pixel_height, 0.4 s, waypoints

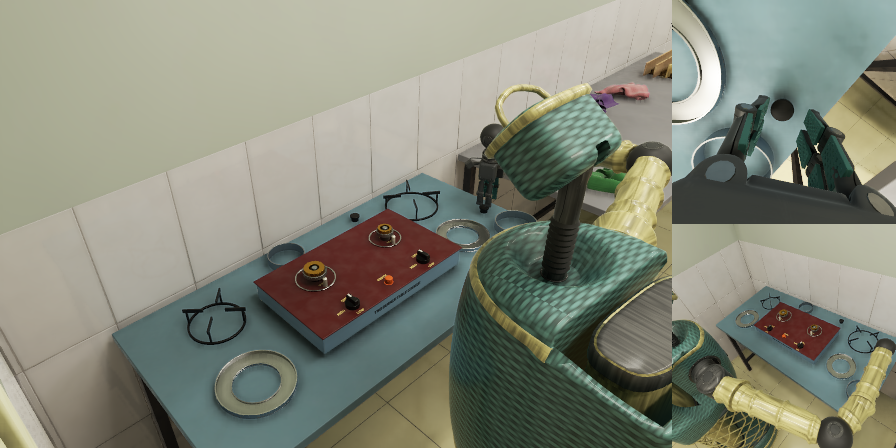R 473 1021 1651, 0 100 0, 53 0 85, 48. Base. Camera 1080, -3 56 83, 100 6 0

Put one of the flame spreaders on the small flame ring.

R483202037500500500500 B500500500
